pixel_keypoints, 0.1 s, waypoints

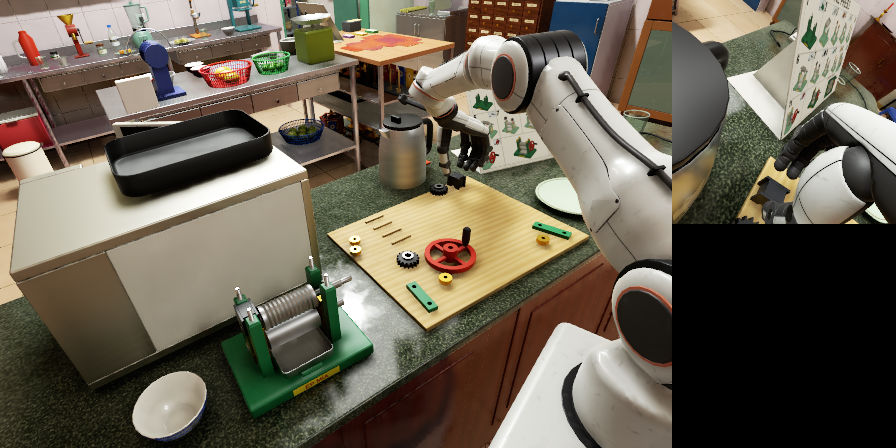R 345 -169 1176, 9 83 56, 82 -37 43, 41, tips 21 35 177, 30 98 178, 6 98 178, -18 98 173, -39 102 155. Base. Camera 626, -9 -82 -56

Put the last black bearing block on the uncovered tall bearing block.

R622360506612424507625415504t500501499i500500500m500500501r500499500l500500500 B500500500
